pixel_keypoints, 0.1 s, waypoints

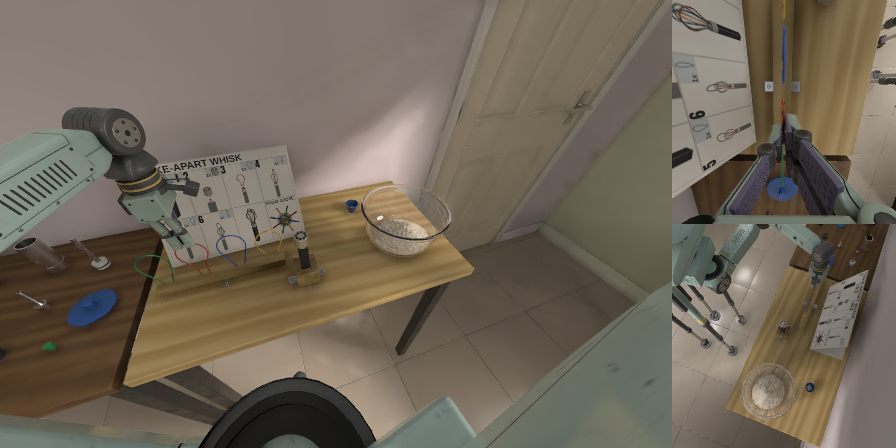R -353 37 514, 0 73 68, 33 64 -69, 2. Base. Camera 543, 0 -73 -69

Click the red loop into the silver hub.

R303396326340478353339485359 B500500500
